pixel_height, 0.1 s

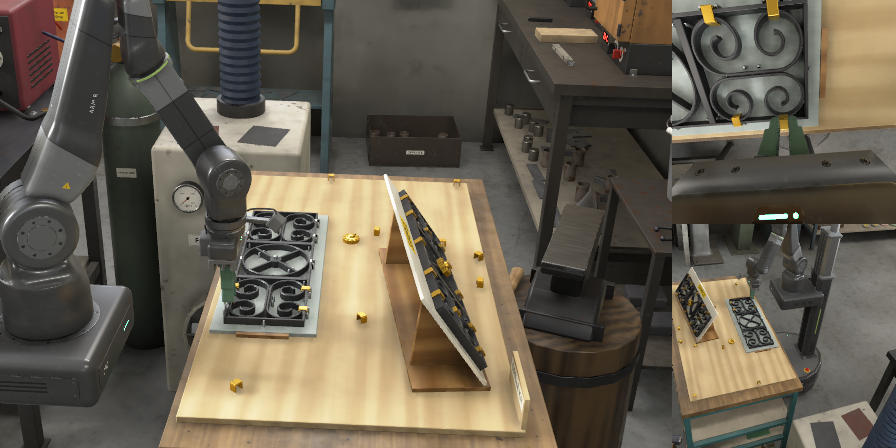R -166 795 1334, 0 100 1, -3 1 -100, 11. Base. Camera 858, 1 44 90, 100 -3 0

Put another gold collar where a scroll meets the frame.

R228292061499500500489 B500500500
